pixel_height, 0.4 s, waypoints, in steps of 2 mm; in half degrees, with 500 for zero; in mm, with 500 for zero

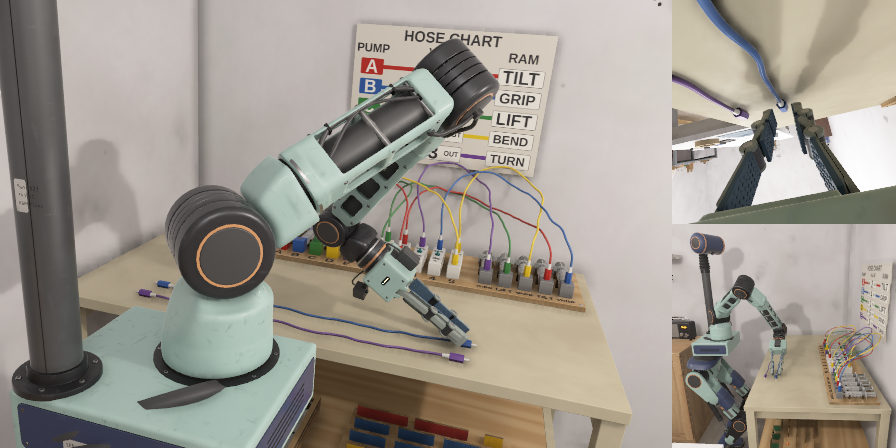R 243 465 889, 79 57 -24, 28 2 96, 24. Camera 1295, 2 31 95, 100 -7 0

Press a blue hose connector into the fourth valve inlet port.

R455334410500499500500
